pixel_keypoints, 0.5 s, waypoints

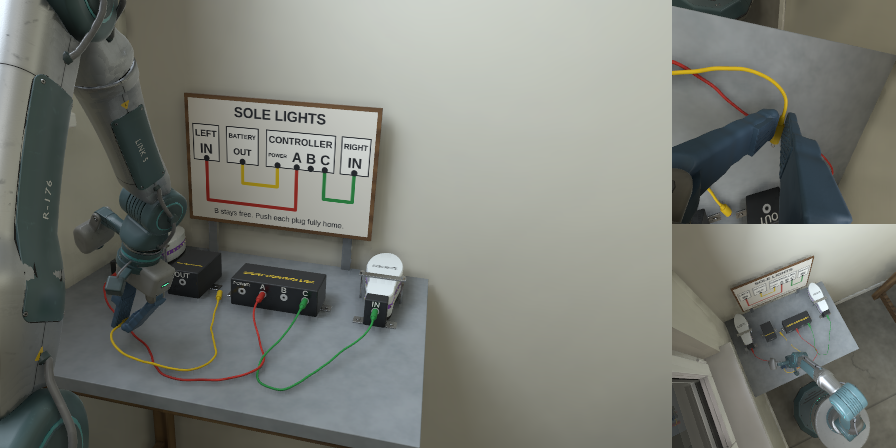R -377 171 852, -38 82 44, -84 -50 21, 9. Base. Camera 521, 6 -94 -34

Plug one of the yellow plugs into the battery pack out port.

R259589398252678407244666407 B500500500
